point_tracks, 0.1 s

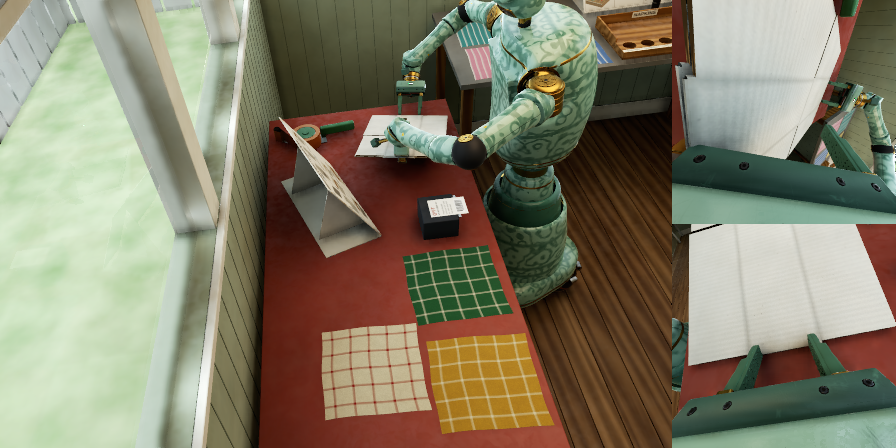R 288 -439 2320, -7 99 -16, -98 -4 18, 64. L 230 -272 2007, 18 3 98, 3 -100 3, 110. Base. Camera 1353, -11 -71 -70
0: (410.1, 81.8, 2.339)
1: (419.5, 110.9, 2.313)
2: (397.8, 110.8, 2.328)
10: (400.4, 136.5, 1.889)
11: (403.4, 123.6, 2.009)
12: (402.5, 161.8, 2.005)
base: (0.000, 0.000, 0.000)

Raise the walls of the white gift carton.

0: (410.1, 82.9, 2.338)
1: (419.5, 111.9, 2.310)
2: (397.8, 111.8, 2.325)
10: (401.0, 135.7, 1.898)
11: (403.7, 122.5, 2.017)
12: (403.1, 160.6, 2.015)
